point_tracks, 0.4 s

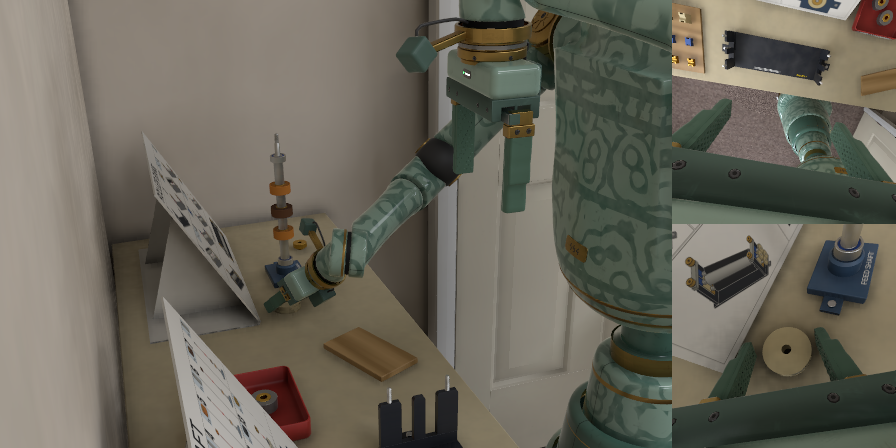R -91 135 1417, -53 42 74, 69 -30 66, 66. L 150 -45 770, 4 93 38, -24 -36 90, 110. Base. Camera 671, -4 -93 -37
0: (319.1, 272.4, 1.329)
1: (267.7, 305.5, 1.389)
2: (301.9, 288.7, 1.446)
10: (490.7, 56.3, 0.725)
11: (460.7, 159.3, 0.829)
12: (514.9, 199.9, 0.712)
base: (0.000, 0.000, 0.000)

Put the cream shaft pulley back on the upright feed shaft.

0: (319.3, 272.3, 1.329)
1: (272.9, 303.1, 1.397)
2: (297.4, 291.0, 1.438)
10: (490.7, 56.1, 0.725)
11: (460.8, 159.1, 0.829)
12: (515.0, 199.6, 0.712)
